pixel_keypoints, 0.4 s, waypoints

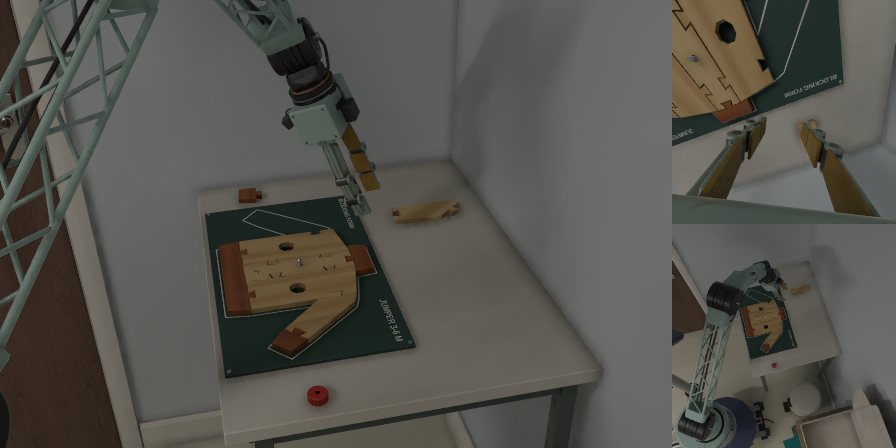R 57 -65 1611, 40 75 52, 26 -64 72, 70. Base. Camera 903, -3 -85 -53

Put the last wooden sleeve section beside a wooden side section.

R548382546585455540575423545 B500500500
